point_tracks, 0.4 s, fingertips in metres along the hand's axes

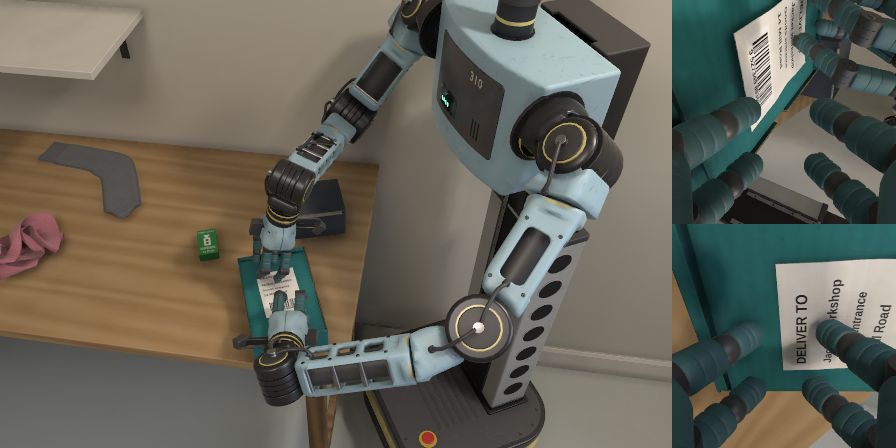R -137 83 1246, -27 71 65, 23 70 -68, 28, tips 18 -19 131, 19 26 133, -19 19 131, -19 -19 131. L -76 156 1147, 4 -33 94, -6 -94 -33, 26, tips 19 22 131, 19 -20 131, -19 -20 131, -19 20 131. Base. Camera 1031, 0 -71 -71
0: (278.7, 221.8, 1.168)
1: (264.1, 256.0, 1.262)
2: (267.9, 274.1, 1.229)
3 thumb: (0.018, -0.019, 0.131)
4 index: (0.019, 0.026, 0.133)
5 middle: (-0.019, 0.019, 0.131)
6 ring: (-0.019, -0.019, 0.131)
10: (286.1, 341.1, 1.034)
11: (292.2, 296.6, 1.140)
12: (294.3, 319.0, 1.155)
13 thumb: (0.019, 0.022, 0.131)
14 index: (0.019, -0.020, 0.131)
15 middle: (-0.019, -0.020, 0.131)
16 ring: (-0.019, 0.020, 0.131)
base: (0.000, 0.000, 0.000)

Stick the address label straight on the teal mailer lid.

0: (285.6, 244.8, 1.113)
1: (269.4, 279.7, 1.205)
2: (273.1, 297.6, 1.175)
4 index: (0.019, 0.020, 0.131)
10: (294.2, 369.7, 0.966)
11: (299.4, 313.0, 1.067)
12: (302.7, 349.0, 1.091)
13 thumb: (0.019, 0.034, 0.131)
14 index: (0.019, -0.033, 0.131)
15 middle: (-0.019, -0.033, 0.131)
16 ring: (-0.019, 0.033, 0.131)
